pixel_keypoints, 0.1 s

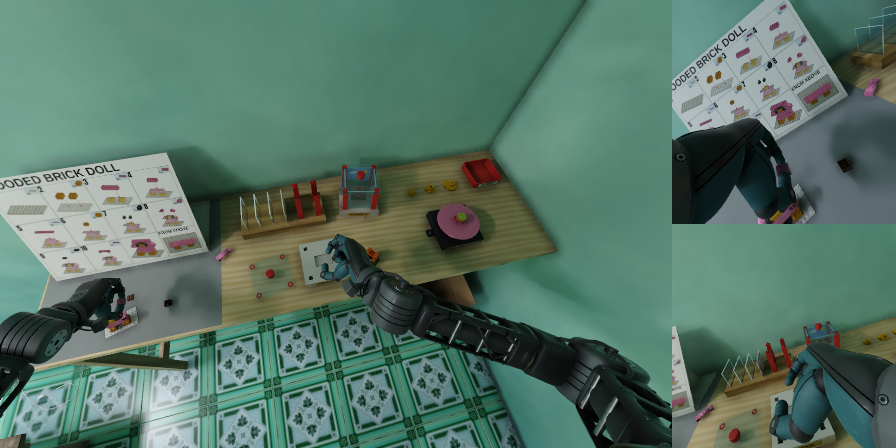R -27 84 638, -73 20 66, 21 -84 49, 13, tips 18 27 106, 18 67 108, 7 43 74, -10 40 66. L -533 197 680, -1 50 87, 30 83 -47, 4, tips 18 -33 106, 18 -60 108, 6 -44 63, -10 -43 56. Base. Head -13 60. Camera 1515, 0 -50 -87

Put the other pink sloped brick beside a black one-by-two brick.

R528541500486563498489540503t500499500m500500500r500500500 L240613485279636491279626485t500496498i501506497m500500500r500501501 B500500500
